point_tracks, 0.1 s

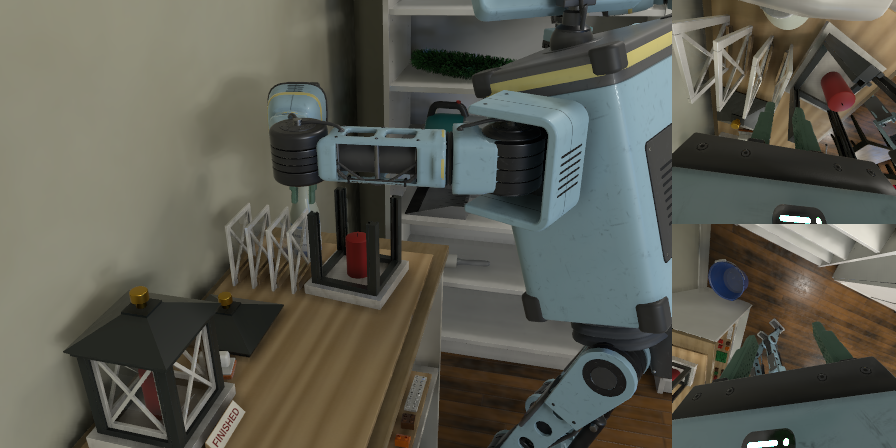R 584 -381 1685, 4 89 45, 95 -18 25, 77. L -70 -56 1402, -1 97 22, 99 4 -16, 26. Base. Camera 783, -5 -89 -45
0: (567.4, 27.2, 1.631)
1: (545.6, 77.2, 1.673)
2: (578.0, 72.8, 1.697)
10: (302.0, 140.4, 1.375)
11: (313.0, 197.1, 1.398)
12: (291.8, 196.3, 1.405)
base: (0.000, 0.000, 0.000)

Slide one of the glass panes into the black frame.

0: (567.4, 27.2, 1.630)
1: (545.6, 77.3, 1.673)
2: (578.0, 72.8, 1.697)
10: (299.1, 142.5, 1.380)
11: (308.5, 199.3, 1.400)
12: (288.0, 197.7, 1.412)
